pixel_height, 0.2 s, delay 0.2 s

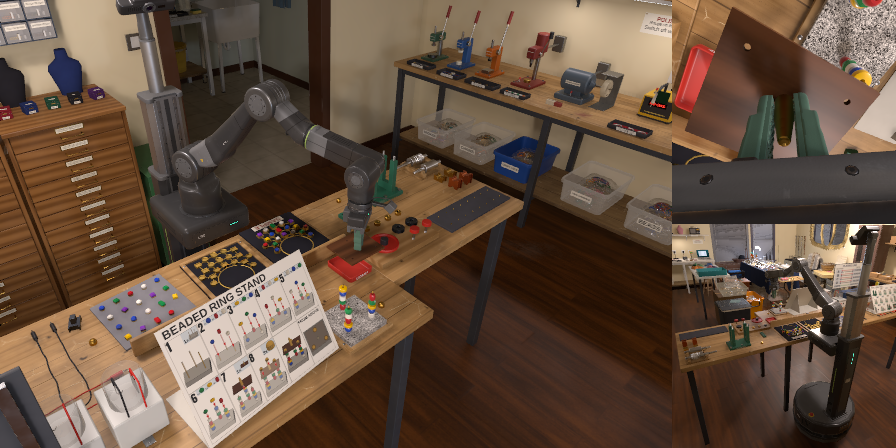R 75 858 1163, 0 100 0, -26 0 -96, 15. Base. Camera 1065, 1 56 83, 100 -1 0

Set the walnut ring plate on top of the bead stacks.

R357252198500500500493 B500500500
